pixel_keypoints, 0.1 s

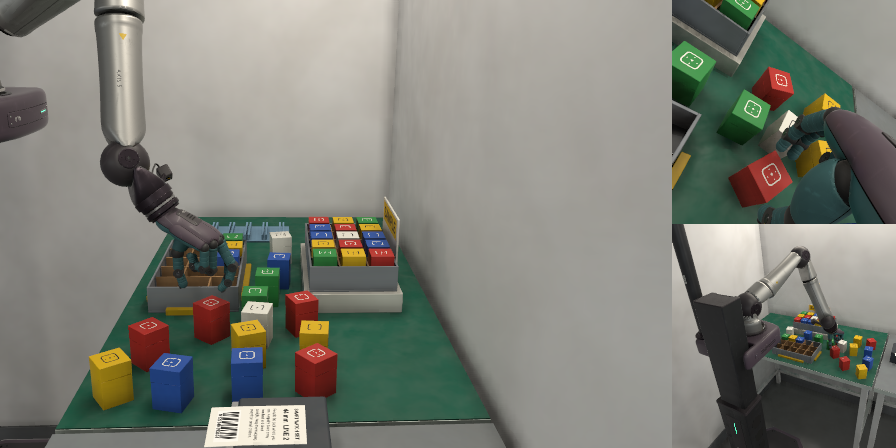R -228 99 1078, -2 96 29, 100 3 -6, 55, tips 15 12 124, 24 82 125, 7 81 125, -10 40 66, -22 39 60. Base. Camera 520, 3 -96 -29

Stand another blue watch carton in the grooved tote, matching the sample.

R353503432333607436381611432t500500500i500500500m500501500r500500500l500500500 B500500500
